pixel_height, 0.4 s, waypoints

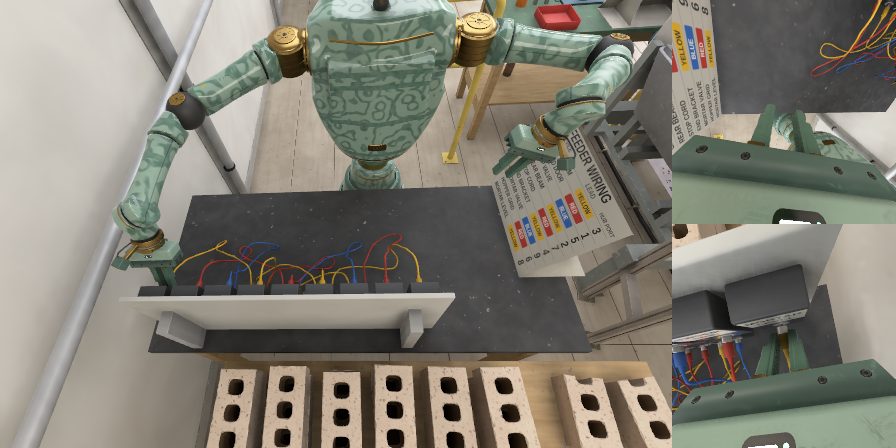R -490 772 292, 1 88 -48, -100 1 1, 13. L 369 655 521, -34 94 1, -94 -34 5, 26. Base. Camera 969, -6 86 51, 100 7 0

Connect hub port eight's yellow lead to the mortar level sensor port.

R166287196498501500487 L503171313500500500500 B500500500
